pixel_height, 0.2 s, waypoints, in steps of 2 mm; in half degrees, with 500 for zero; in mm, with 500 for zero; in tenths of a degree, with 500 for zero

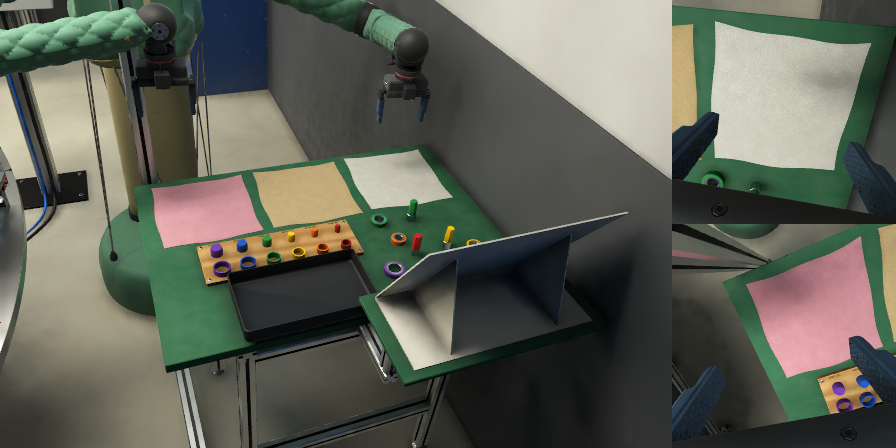R -352 718 1241, 0 100 0, 98 0 22, 110. L 238 806 1435, 0 100 0, 98 0 21, 110. Base. Camera 1771, 5 64 76, 100 -7 0

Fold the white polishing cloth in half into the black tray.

R166109527 L399117483500501500500 B502499503
